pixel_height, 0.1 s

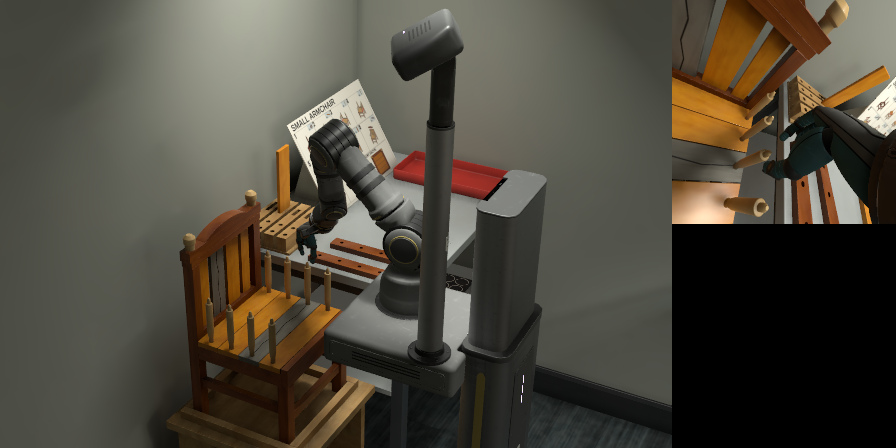R -71 1391 2419, 1 100 -1, -54 1 84, 23, tips 13 15 105, 13 64 105, 5 37 63. Base. Camera 1782, 0 47 88, 100 0 0

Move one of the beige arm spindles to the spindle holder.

R306257383501500500501t500500500i500499500m500500500
